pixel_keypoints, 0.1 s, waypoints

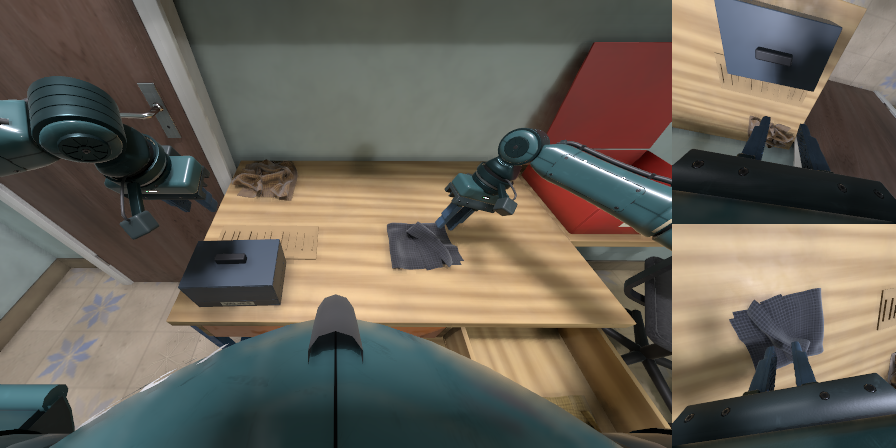R 262 -2 564, -33 65 69, -94 -17 -30, 22. L -250 -35 431, 0 31 95, -100 0 0, 38. Base. Head 0 49. Camera 1296, 0 -66 -75

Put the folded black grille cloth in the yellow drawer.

R646438493616499496602494497 L313418500346470500378470500 B500500500 E504497
